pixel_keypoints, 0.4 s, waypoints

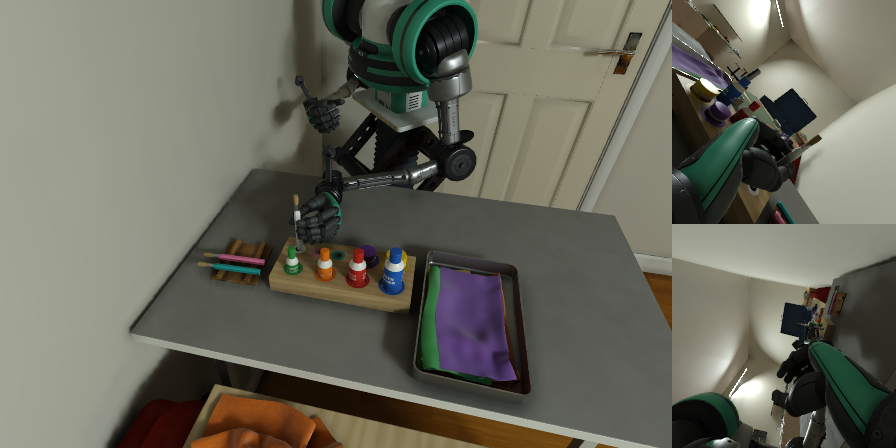R 1 -316 1112, 70 -5 -71, -54 61 -57, 18, tips 15 30 125, 21 63 125, 4 63 125, -13 63 121, -28 66 110. L -76 -2 851, -72 36 -60, -70 -35 63, 7, tips 15 -35 123, 21 -57 125, 4 -56 125, -12 -55 122, -28 -54 109. Base. Camera 630, 1 -79 -61

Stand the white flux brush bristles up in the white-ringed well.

R471337500503317500496327500t500500500i500500500m500500500r500499500l500499500 L503471504459497502465503507t499490497i500507497m500502499r500502499l500500500 B500500500
